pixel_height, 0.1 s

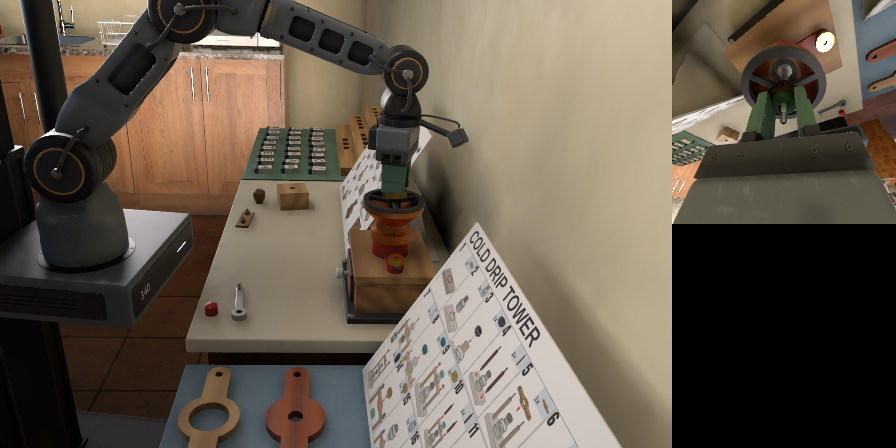R 111 331 916, 1 100 0, -31 0 -95, 27. Base. Camera 547, 1 41 91, 100 -3 0

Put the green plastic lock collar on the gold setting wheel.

R394182216500500500515 B500500500
